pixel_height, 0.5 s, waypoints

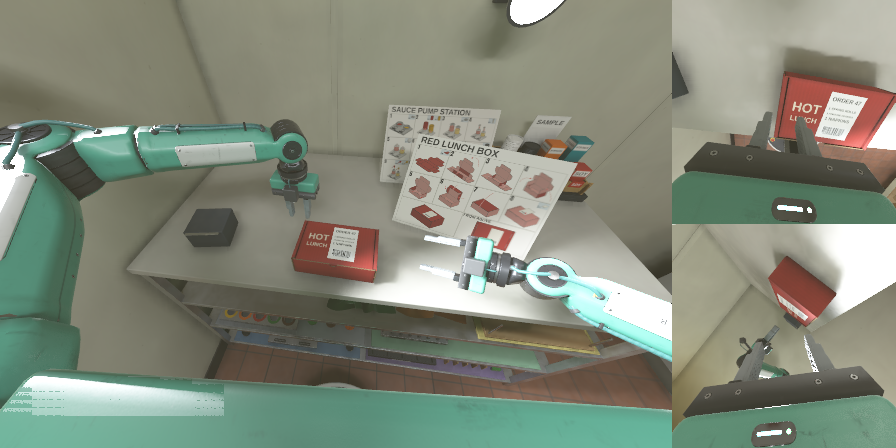R 218 438 308, -82 29 49, -11 76 -65, 59. L -101 440 447, 0 100 0, 98 0 -18, 35. Base. Head 3 47. Camera 599, 0 74 68, 100 0 0

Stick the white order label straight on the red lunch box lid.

done
